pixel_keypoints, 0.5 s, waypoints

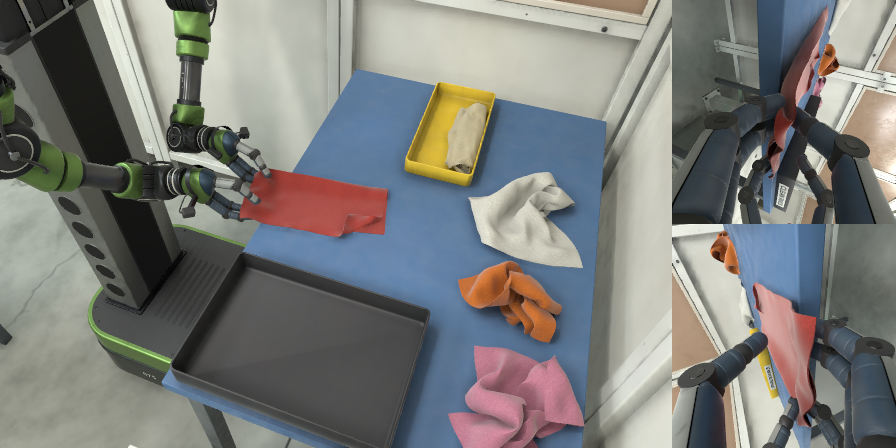R -188 -41 1178, 91 38 17, -35 50 79, 30, tips 0 -24 146, 12 24 147, -12 23 147. L -168 -114 1251, 80 60 -8, 32 -52 -79, 0, tips 0 10 147, 12 -7 148, -12 -6 147. Base. Camera 892, 0 -66 -75

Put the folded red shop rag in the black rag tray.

R362441505415468512413478498t500511500i500491500m500489500 L388380500t500474485i500522488m500519490 B500500500
